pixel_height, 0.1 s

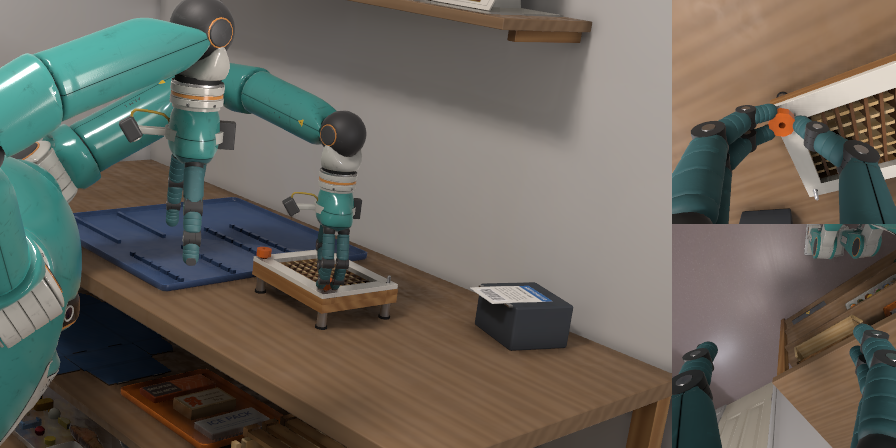R -133 368 1245, 0 100 0, -20 0 98, 126, tips 0 -75 146, 12 74 147, -12 74 147. L 46 553 1700, 0 100 0, -22 0 98, 14, tips 0 16 144, 12 -14 145, -12 -15 145. Base. Camera 637, 3 26 96, 99 -11 0

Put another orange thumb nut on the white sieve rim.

R185231270 L326277084500554500486t500471485i500522489m500526487 B500500500
